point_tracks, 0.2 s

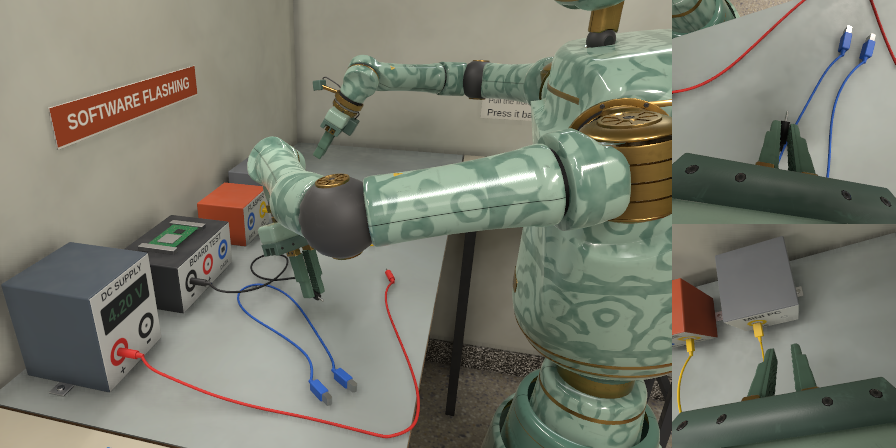R -38 -177 1309, -47 74 47, 26 -40 88, 20. L -38 105 882, 27 96 9, -77 28 -58, 11. Base. Camera 511, 0 -91 -42
0: (343.1, 108.5, 1.252)
1: (317.2, 152.5, 1.292)
2: (321.8, 148.0, 1.326)
10: (291.0, 217.1, 0.871)
11: (304.1, 290.6, 0.873)
12: (318.9, 284.1, 0.891)
base: (0.000, 0.000, 0.000)

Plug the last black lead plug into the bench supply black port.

0: (343.2, 108.6, 1.252)
1: (317.3, 152.5, 1.291)
2: (321.9, 148.0, 1.326)
10: (289.2, 211.1, 0.857)
11: (301.6, 284.7, 0.868)
12: (312.4, 280.9, 0.877)
